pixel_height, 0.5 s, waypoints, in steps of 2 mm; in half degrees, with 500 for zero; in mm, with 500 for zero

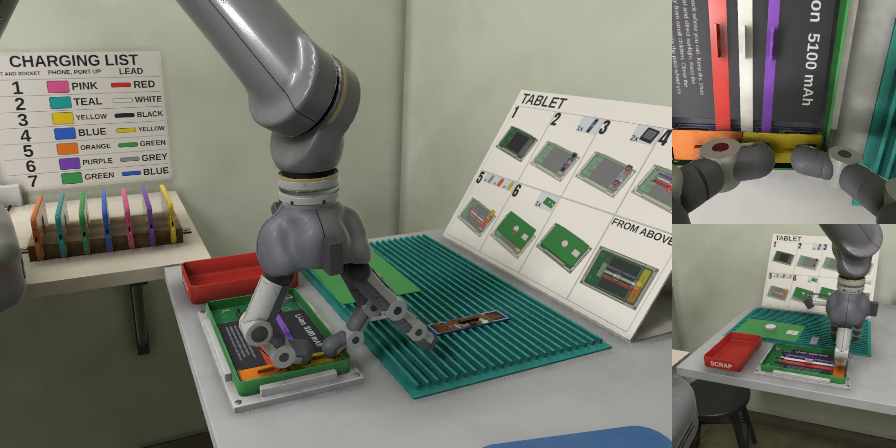R -20 324 540, 3 100 2, 92 -4 38, 11, tips 0 -19 158, 30 115 164, 0 15 161, -30 117 164. Camera 1152, 0 31 95, 100 0 0

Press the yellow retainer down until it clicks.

R317348417498500504505t500498500i500507495m500503500r500506495
